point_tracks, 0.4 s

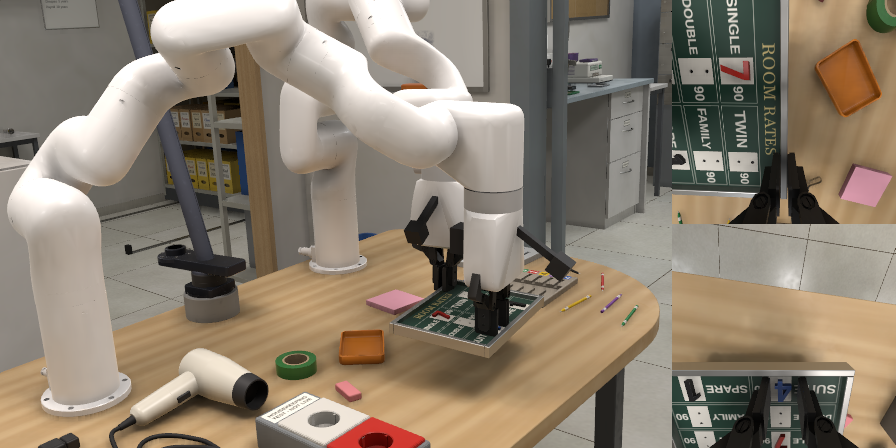R 213 121 1007, 5 96 28, -57 26 -78, 28. L 170 78 1151, 1 98 18, -82 -10 57, 6. Camera 490, -6 -97 -25
0: (491.8, 227.2, 0.973)
1: (498.0, 305.4, 1.025)
2: (483.7, 317.6, 0.988)
10: (444.9, 197.0, 1.129)
11: (436.1, 271.9, 1.159)
12: (451.4, 274.2, 1.144)

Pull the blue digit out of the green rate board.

0: (491.6, 227.0, 0.974)
1: (494.0, 308.5, 1.015)
2: (487.7, 313.8, 0.999)
10: (444.5, 196.1, 1.130)
11: (437.9, 271.5, 1.157)
12: (449.4, 273.2, 1.145)
